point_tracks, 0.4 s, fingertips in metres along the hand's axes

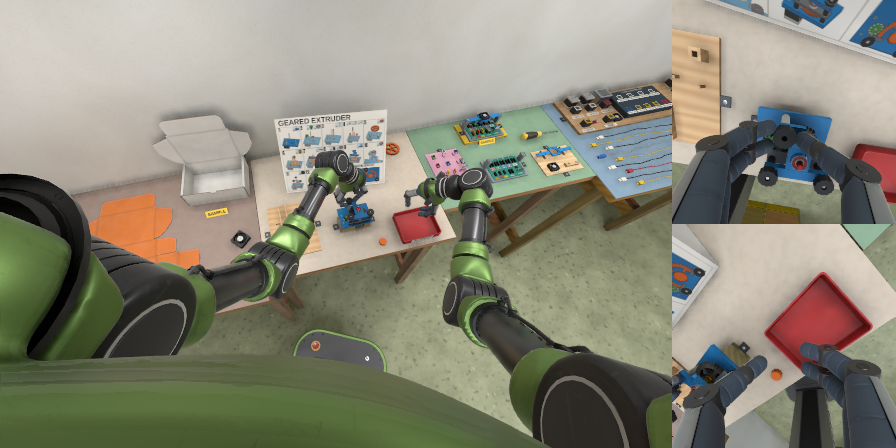R 274 -58 959, -19 35 92, 88 48 0, 36, tips 0 -27 145, 12 25 147, -12 26 147. L 48 -84 988, -4 46 89, 95 -26 17, 21, tips 0 21 143, 12 -17 145, -12 -18 146. Base. Head 13 63. Camera 964, 0 -45 -89
0: (432.3, 190.2, 0.849)
1: (407.5, 202.5, 0.959)
2: (421.7, 210.1, 0.959)
3 thumb: (0.000, -0.027, 0.145)
4 index: (0.012, 0.025, 0.147)
5 middle: (-0.012, 0.026, 0.147)
10: (351.5, 179.2, 0.881)
11: (353.9, 197.9, 0.992)
12: (343.0, 200.7, 0.984)
13 thumb: (0.000, 0.021, 0.143)
14 index: (0.012, -0.017, 0.145)
15 middle: (-0.012, -0.018, 0.146)
base: (0.000, 0.000, 0.000)
head: (0.223, 1.104)

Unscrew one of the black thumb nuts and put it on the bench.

0: (432.3, 190.2, 0.849)
1: (407.4, 202.4, 0.959)
2: (421.8, 210.2, 0.959)
4 index: (0.012, 0.026, 0.147)
10: (351.1, 180.0, 0.879)
11: (353.1, 202.5, 0.982)
12: (344.3, 196.0, 0.993)
13 thumb: (0.000, 0.020, 0.144)
